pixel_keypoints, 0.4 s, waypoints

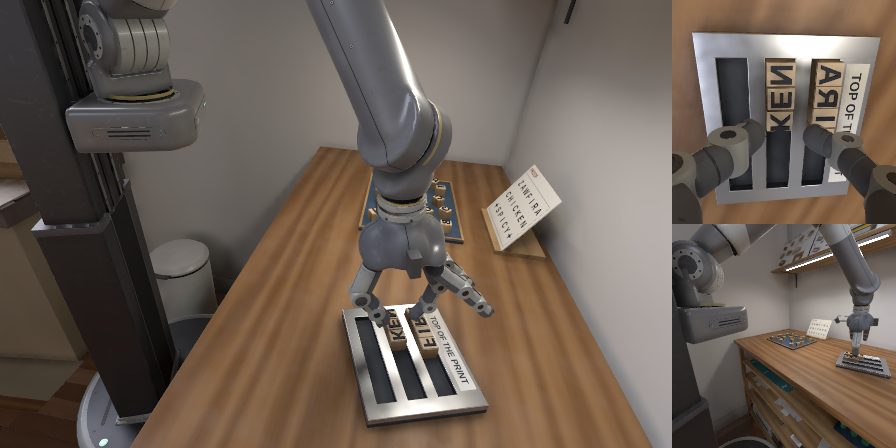R 97 133 559, 8 84 54, 99 -14 7, 29, tips 0 -27 176, 30 120 162, 0 25 179, -30 121 161. Base. Camera 484, 5 -85 -53

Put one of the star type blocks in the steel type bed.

R570457703553545684582543674t500500500i500505496m500501500r500505496 B500500500
